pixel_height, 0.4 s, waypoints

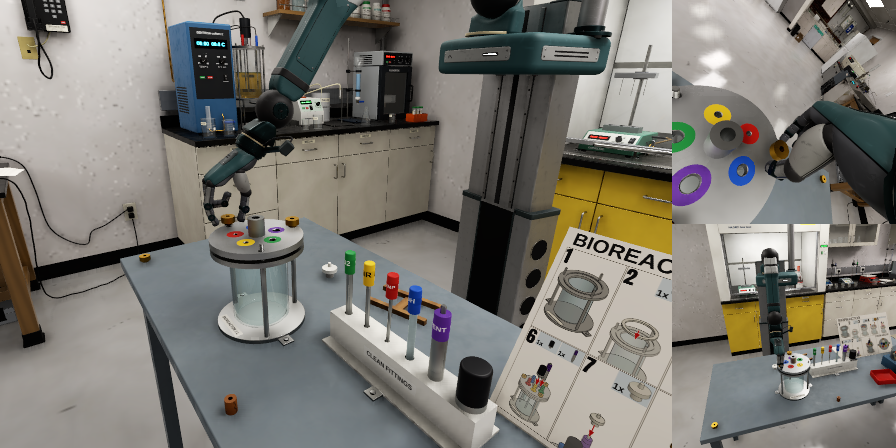R -216 272 760, 0 100 0, -89 0 -46, 21, tips 15 21 124, 15 72 126, 6 43 74. Base. Camera 478, 0 35 94, 100 -1 0

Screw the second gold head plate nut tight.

R235217208500497500501t500500500i500500500m500500500 B500500500
